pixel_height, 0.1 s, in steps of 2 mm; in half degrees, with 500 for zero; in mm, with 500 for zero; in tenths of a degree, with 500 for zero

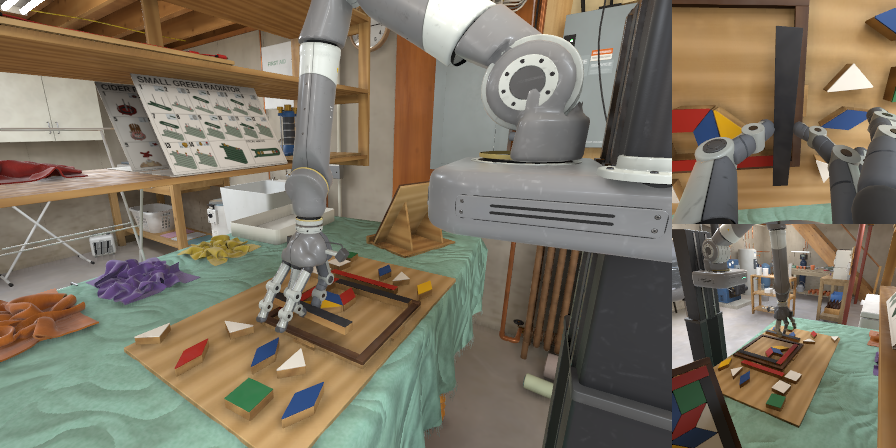R -68 380 703, -4 100 -4, -63 -6 -77, 23, tips 0 -25 176, 30 111 167, 0 22 178, -30 111 167. Base. Camera 1259, 0 26 97, 100 2 0

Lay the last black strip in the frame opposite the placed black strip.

R309306438500494500485t500502499i500500500m500496499 B500500500
